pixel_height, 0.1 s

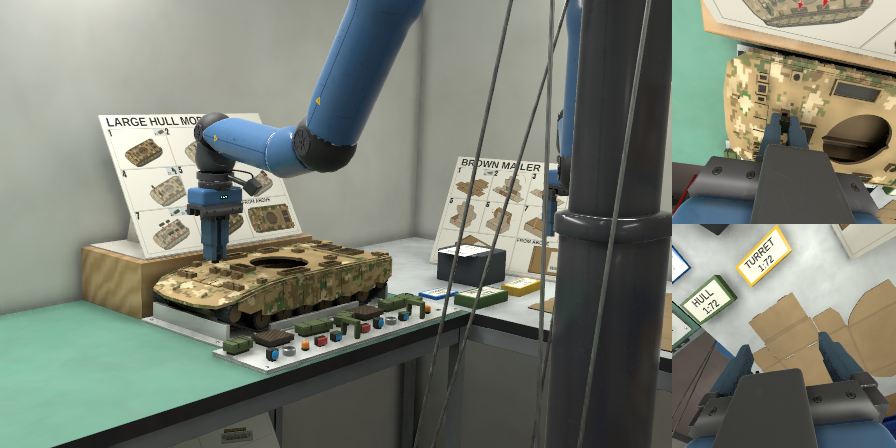R 494 291 1763, 0 100 0, 91 0 41, 94. L -218 322 1574, 0 100 0, 67 0 74, 14. Base. Camera 444, 0 16 99, 100 -3 0

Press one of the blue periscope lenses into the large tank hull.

R568228153 L214255117500500500486 B500500500
